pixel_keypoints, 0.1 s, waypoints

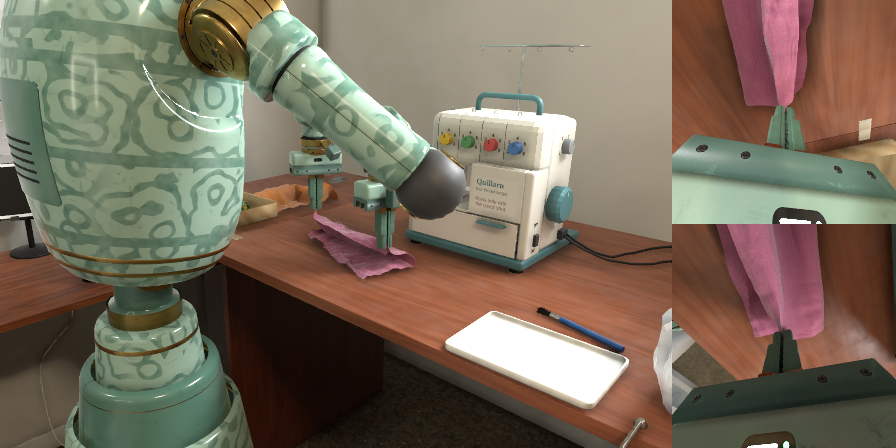R 92 33 1048, 1 95 30, 86 -17 49, 2. L -47 -46 1258, -1 95 31, -96 7 -25, 2. Base. Camera 416, 0 -95 -31

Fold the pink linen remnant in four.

R542450500536543500547538503 L474406497468483497480482498 B500500500
